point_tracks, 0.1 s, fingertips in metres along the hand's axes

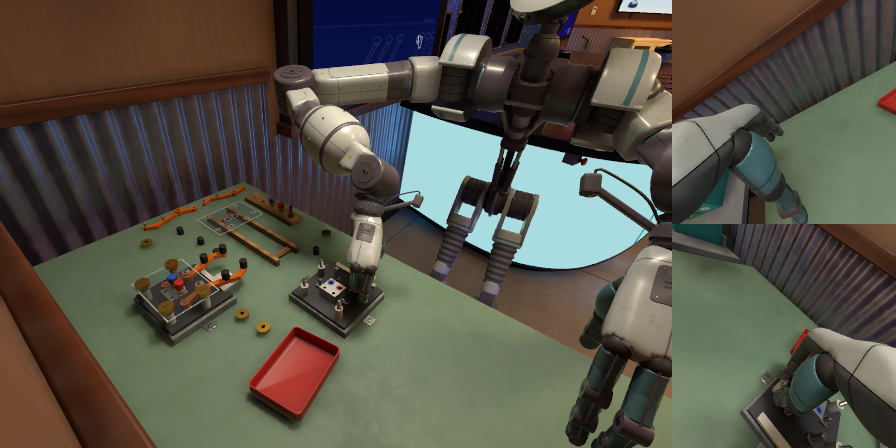R 62 148 749, -3 84 53, -31 50 -81, 3, tips 23 42 153, 24 75 155, 9 55 79. L 297 182 392, -5 83 56, 55 -45 71, 119, tips 21 14 152, 30 -130 154, 6 -130 154. Base. Camera 600, 4 -83 -56
0: (367.6, 246.0, 0.684)
1: (364.2, 286.2, 0.758)
2: (361.7, 293.0, 0.739)
3 thumb: (0.023, 0.042, 0.153)
4 index: (0.024, 0.075, 0.155)
5 middle: (0.009, 0.055, 0.079)
10: (648.2, 309.0, 0.325)
11: (590.4, 338.3, 0.441)
12: (588.7, 432.3, 0.343)
13 thumb: (0.021, 0.014, 0.152)
14 index: (0.030, -0.130, 0.154)
15 middle: (0.006, -0.130, 0.154)
base: (0.000, 0.000, 0.000)

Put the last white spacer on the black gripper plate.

0: (367.4, 246.9, 0.685)
1: (364.0, 287.4, 0.758)
2: (361.8, 293.4, 0.741)
3 thumb: (0.025, 0.053, 0.150)
4 index: (0.025, 0.064, 0.152)
10: (647.8, 309.3, 0.325)
11: (590.2, 338.5, 0.441)
12: (588.4, 432.5, 0.343)
